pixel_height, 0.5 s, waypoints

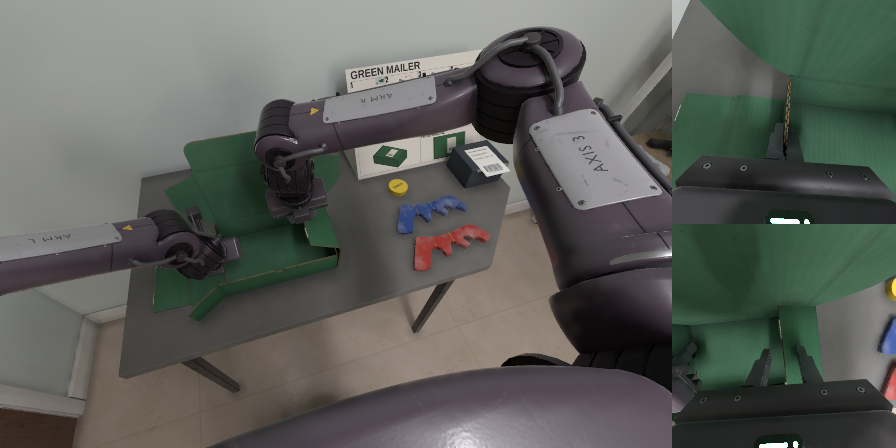R -76 526 425, -1 94 33, 96 -8 26, 37. L -277 627 389, -18 82 54, 95 0 31, 2. Base. Head -17 53. Camera 649, 0 80 61, 100 0 0

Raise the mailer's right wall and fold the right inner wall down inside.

R295228075503499503475 L222255008498501500498 B500500500
